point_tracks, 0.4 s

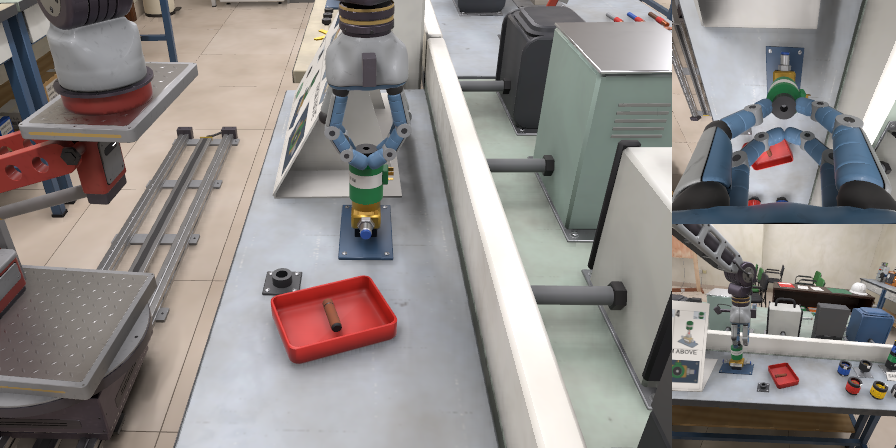R 38 -86 748, 3 84 54, 100 -3 0, 22, tips 18 -19 147, 18 20 147, -18 7 142, -18 -7 142. Base. Camera 463, -2 -84 -54
0: (365.6, 55.3, 0.684)
1: (348.4, 153.0, 0.748)
2: (383.0, 151.9, 0.748)
3: (0.018, -0.019, 0.147)
4: (0.018, 0.020, 0.147)
5: (-0.018, 0.007, 0.142)
6: (-0.018, -0.007, 0.142)
base: (0.000, 0.000, 0.000)

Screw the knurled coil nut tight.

0: (352.4, 54.0, 0.689)
1: (346.4, 146.8, 0.763)
2: (360.8, 154.2, 0.745)
3: (0.018, -0.010, 0.144)
4: (0.018, 0.007, 0.143)
5: (-0.018, 0.008, 0.143)
6: (-0.018, -0.008, 0.143)
